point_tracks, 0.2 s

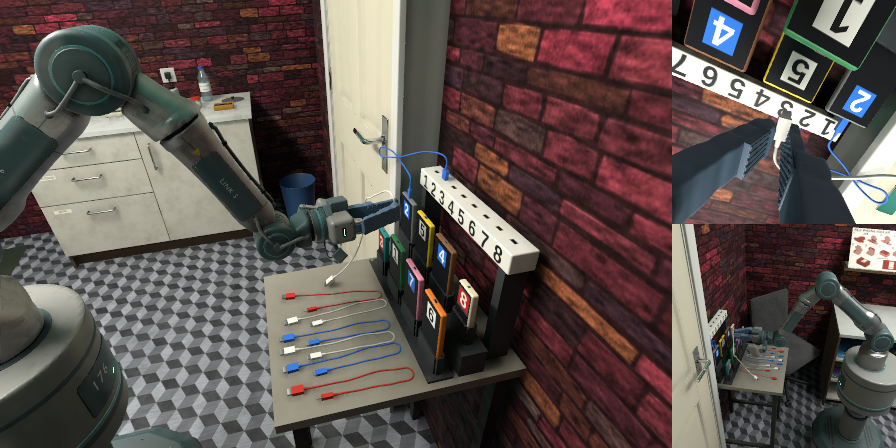R 118 -33 778, 95 -22 21, -28 -35 89, 10. Base. Camera 1360, -6 -85 -52
0: (336.7, 219.7, 0.752)
1: (395.6, 209.3, 0.764)
2: (389.5, 204.6, 0.791)
base: (0.000, 0.000, 0.000)

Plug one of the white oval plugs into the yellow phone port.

0: (348.3, 216.7, 0.755)
1: (405.9, 206.6, 0.772)
2: (401.5, 202.3, 0.789)
